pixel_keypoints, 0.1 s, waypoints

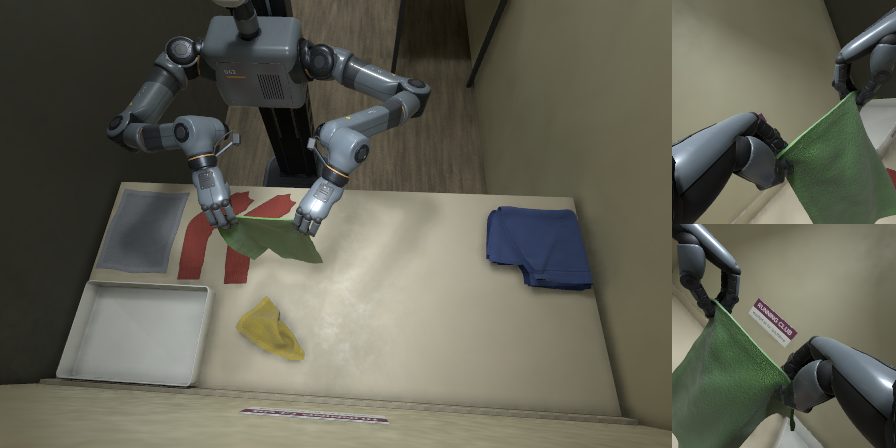R -261 -13 877, 14 69 71, 23 68 -70, 0, tips 17 41 123, 24 58 124, 6 57 125, -13 52 121. L -79 2 864, -28 59 76, 41 -64 65, 0, tips 18 -42 122, 24 -57 123, 6 -51 125, -13 -49 121. Base. Camera 1196, -4 -39 -92

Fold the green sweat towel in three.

R372436501392488498392493504t500502499i500497499m500500500r500500500 L479452501469496500465504500t504469483i499518492m500512493r500499500 B500500500
